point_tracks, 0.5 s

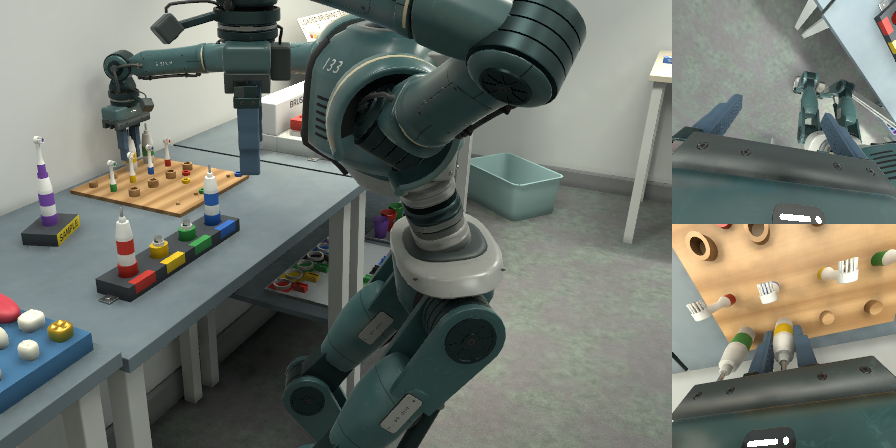R -488 -167 1680, -1 91 41, -44 36 -82, 26. L -95 -88 800, -1 92 40, -8 -40 91, 110. Base. Camera 1381, 1 -92 -40
0: (123.9, 102.9, 1.631)
1: (135.9, 149.9, 1.699)
2: (122.8, 155.2, 1.661)
10: (246.9, 36.9, 0.751)
11: (252.6, 129.1, 0.859)
12: (248.8, 164.0, 0.740)
base: (0.000, 0.000, 0.000)

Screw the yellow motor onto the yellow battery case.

0: (122.2, 74.3, 1.561)
1: (132.9, 124.6, 1.627)
2: (122.7, 129.4, 1.591)
10: (247.0, 36.9, 0.751)
11: (252.7, 129.1, 0.859)
12: (248.9, 164.0, 0.740)
